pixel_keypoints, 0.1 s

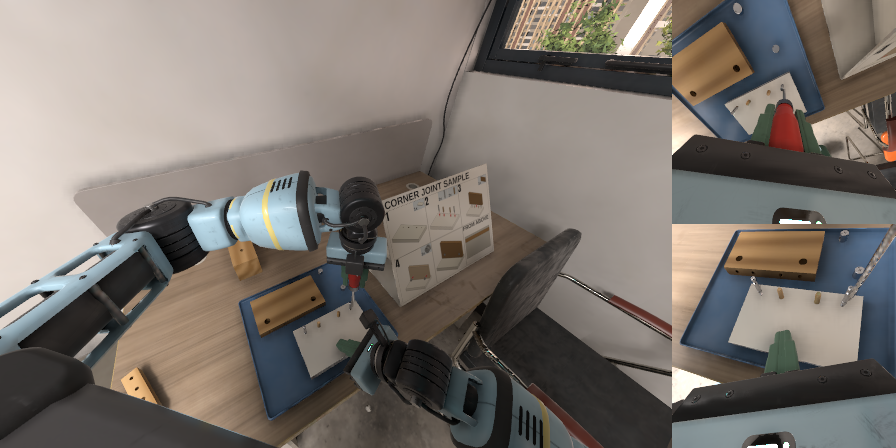R 17 277 510, -57 23 79, 60 -53 60, 0. L 41 126 501, 1 76 65, 99 11 -13, 27. Base. Camera 581, 0 -76 -65

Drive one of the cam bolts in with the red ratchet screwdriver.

R544701512504688510509677510 L520525502520580511513584489 B500500500
